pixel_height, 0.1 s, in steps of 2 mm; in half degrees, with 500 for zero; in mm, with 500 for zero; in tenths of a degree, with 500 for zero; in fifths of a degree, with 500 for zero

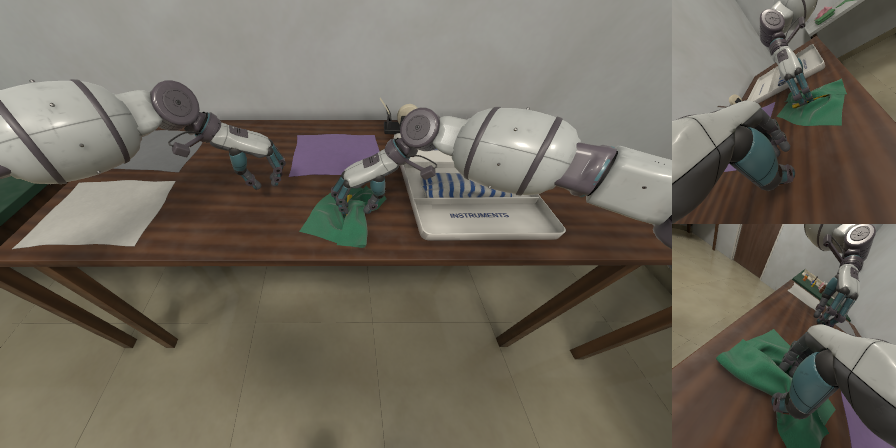R 57 496 498, -8 100 0, -100 -8 0, 40, tips 22 29 153, 30 90 154, 6 89 154. L -190 440 541, 9 99 5, -94 11 -31, 26, tips 21 -35 153, 30 -81 155, 6 -81 155. Base. Head 0 49. Camera 1322, 0 75 66, 100 0 0

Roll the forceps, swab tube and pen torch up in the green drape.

R356207412500500500506t499495500i500501500m500502500 L271176442497515507499t500500500i500500500m500501500 B500500500 E500500
